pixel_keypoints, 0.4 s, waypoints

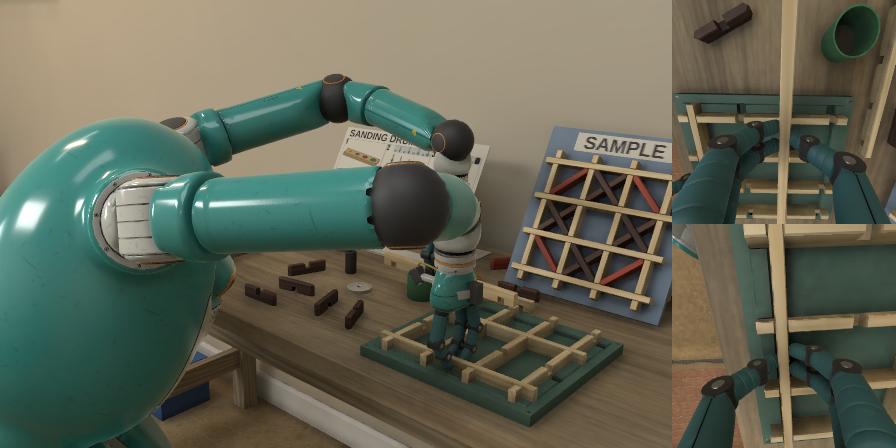R 180 204 1095, 3 95 31, 69 -24 68, 9, tips 0 -14 145, 12 13 147, -12 13 147. L 196 85 1263, 0 96 28, 72 -19 67, 6, tips 0 13 145, 12 -10 146, -12 -10 146. Base. Camera 1320, 0 -96 -28

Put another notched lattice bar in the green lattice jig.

R617581497607695494623680501t500493500i500506500m500504500 L611472500611568498605571502t500478489i500519490m500523488 B500500500
